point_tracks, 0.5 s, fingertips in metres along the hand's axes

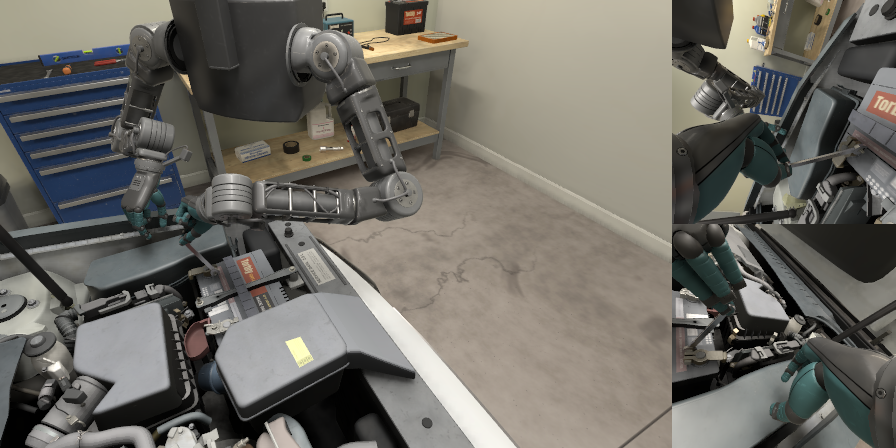R -442 11 941, 4 80 60, -38 57 -73, 21, tips 15 22 125, 16 72 125, 6 43 74, -10 40 66. L -333 33 843, -61 72 33, 35 62 -70, 0, tips 15 -43 123, 17 -52 123, 7 -45 63, -10 -43 56. Base. Camera 849, -3 -80 -60
0: (136.6, 185.3, 0.869)
1: (160.0, 222.6, 0.956)
2: (147.8, 232.3, 0.926)
3 thumb: (0.015, 0.022, 0.125)
4 index: (0.016, 0.072, 0.125)
5 middle: (0.006, 0.043, 0.074)
6 ring: (-0.010, 0.040, 0.066)
10: (210.6, 197.6, 0.803)
11: (183.1, 241.2, 0.836)
12: (182.4, 235.2, 0.850)
13 thumb: (0.015, -0.043, 0.123)
14 index: (0.017, -0.052, 0.123)
15 middle: (0.007, -0.045, 0.063)
16 ring: (-0.010, -0.043, 0.056)
base: (0.000, 0.000, 0.000)

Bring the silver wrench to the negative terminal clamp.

0: (138.2, 185.9, 0.870)
1: (161.6, 223.1, 0.957)
2: (149.4, 232.9, 0.927)
3 thumb: (0.015, 0.021, 0.125)
4 index: (0.015, 0.072, 0.125)
5 middle: (0.006, 0.044, 0.074)
10: (203.3, 203.7, 0.807)
11: (176.7, 247.2, 0.839)
12: (176.2, 241.2, 0.854)
13 thumb: (0.020, -0.073, 0.107)
14 index: (0.022, -0.025, 0.107)
